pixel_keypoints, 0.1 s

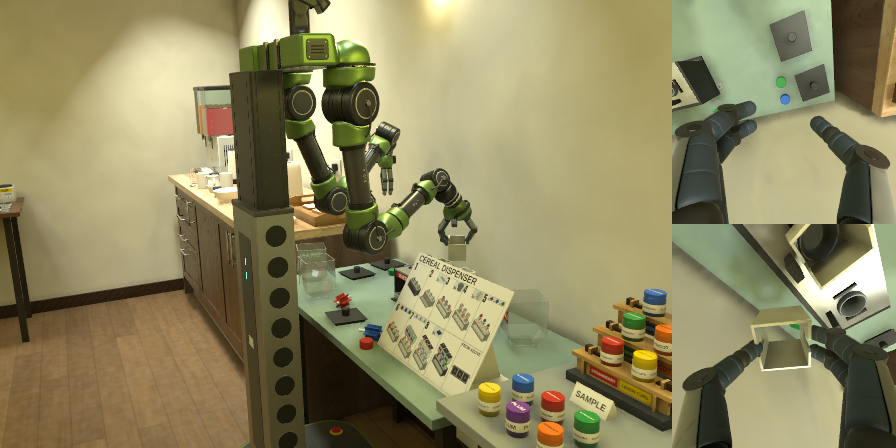R 407 53 2069, 10 84 54, -98 -2 22, 49, tips 0 -32 144, 12 34 146, -12 34 146. L 196 -136 2429, 4 97 22, -10 -22 97, 59, tips 0 38 145, 12 -38 146, -12 -38 147. Base. Camera 1494, -4 -98 -22

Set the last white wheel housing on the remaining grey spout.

R605470509614515511597516504t500520494i500483496m500483496 L548402500547445502550450498t500500500i500500500m500500500 B500500500
